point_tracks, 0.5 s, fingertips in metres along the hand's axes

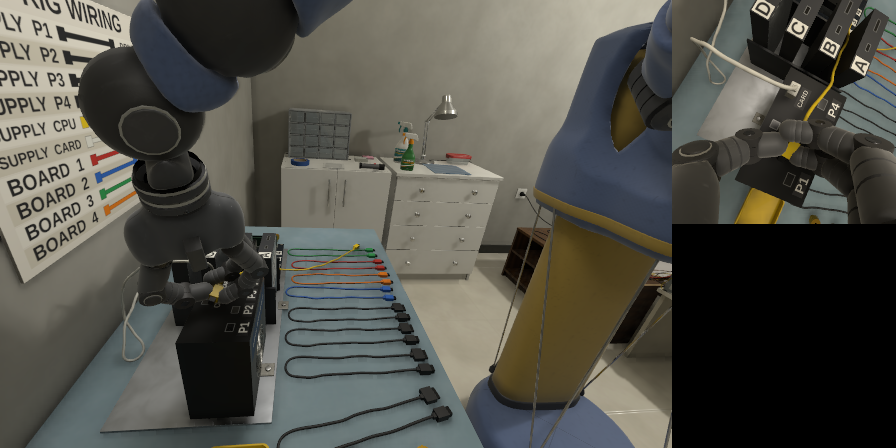R -169 95 409, -12 68 72, 88 -26 40, 0, tips 0 -8 157, 15 5 156, -15 15 162. Base. Camera 1231, 7 -91 -41
0: (190.9, 234.8, 0.322)
1: (203.2, 295.1, 0.405)
2: (218.5, 289.9, 0.413)
3 thumb: (0.000, -0.008, 0.157)
4 index: (0.015, 0.005, 0.156)
5 middle: (-0.015, 0.015, 0.162)
base: (0.000, 0.000, 0.000)

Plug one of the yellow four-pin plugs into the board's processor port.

0: (206.0, 222.4, 0.367)
1: (206.4, 300.2, 0.416)
2: (221.5, 296.4, 0.426)
3 thumb: (0.000, 0.001, 0.151)
4 index: (0.015, 0.002, 0.155)
5 middle: (-0.015, -0.001, 0.154)
